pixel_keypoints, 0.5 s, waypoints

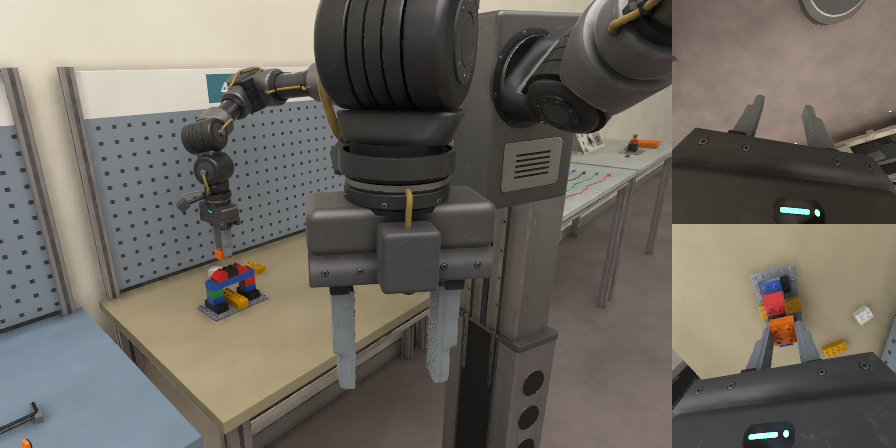R -287 65 1139, 2 95 32, -72 -21 67, 31. L 40 98 315, 2 95 32, 100 -5 7, 54. Base. Camera 575, -3 -95 -32

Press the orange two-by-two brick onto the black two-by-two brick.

R386481503393549512390546494 L557460500 B500500500
